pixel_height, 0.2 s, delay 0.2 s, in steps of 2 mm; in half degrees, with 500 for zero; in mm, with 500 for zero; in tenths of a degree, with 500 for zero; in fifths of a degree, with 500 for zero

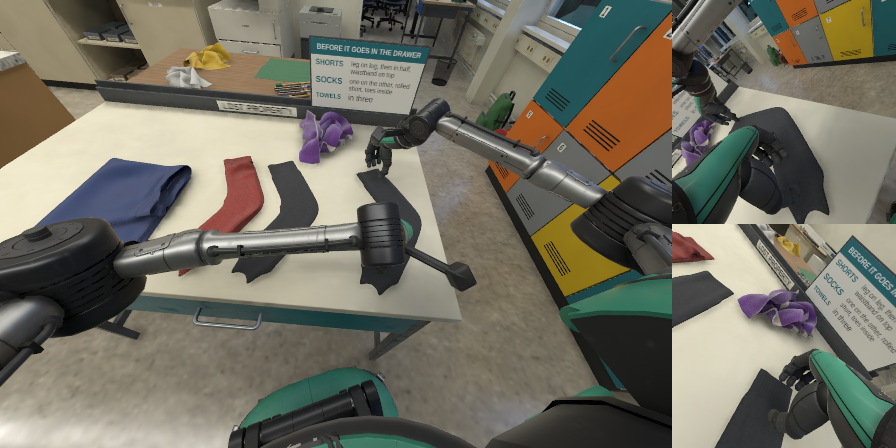R 140 405 523, 0 100 0, -41 0 91, 42, tips 15 18 124, 21 75 125, 4 76 125, -13 76 122, -27 78 109. L 130 404 229, -1 100 0, -52 -1 -85, 41, tips 15 -19 124, 21 -75 125, 4 -75 126, -13 -76 121, -28 -78 109. Base. Head -17 41. Camera 1225, 5 79 61, 100 -6 0

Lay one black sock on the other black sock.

R373172402500500500499t500500500i500500500m500500500r500500500l500500500 L383263402500501500501t500500500i500500500m500500500r500500500l500500500
